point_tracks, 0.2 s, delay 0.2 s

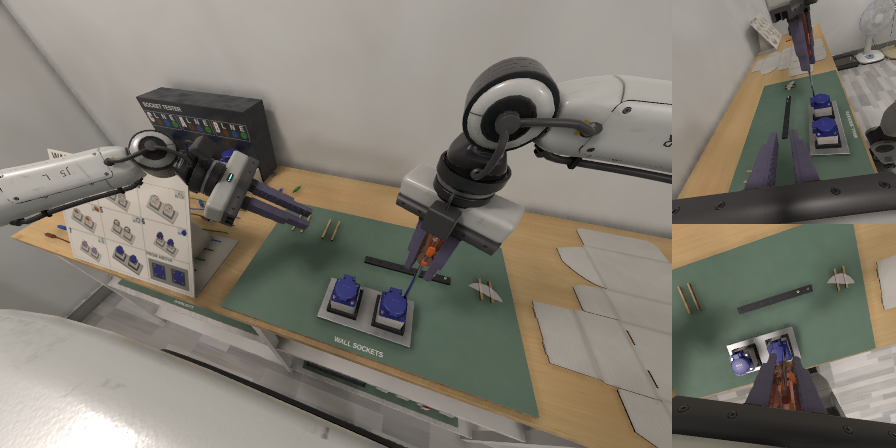R 146 73 384, 0 68 73, 73 50 -46, 25. L -67 -13 461, 83 37 41, -12 84 -52, 20. Base. Camera 546, 0 -68 -74
0: (445.6, 216.4, 0.296)
1: (408.4, 257.8, 0.395)
2: (432.1, 273.3, 0.374)
10: (244.3, 191.6, 0.412)
11: (300.6, 224.8, 0.451)
12: (304.5, 208.7, 0.471)
base: (0.000, 0.000, 0.000)

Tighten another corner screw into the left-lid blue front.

0: (443.6, 220.5, 0.303)
1: (413.8, 263.7, 0.396)
2: (423.1, 271.6, 0.386)
10: (244.7, 191.4, 0.413)
11: (300.8, 224.6, 0.451)
12: (304.6, 208.5, 0.472)
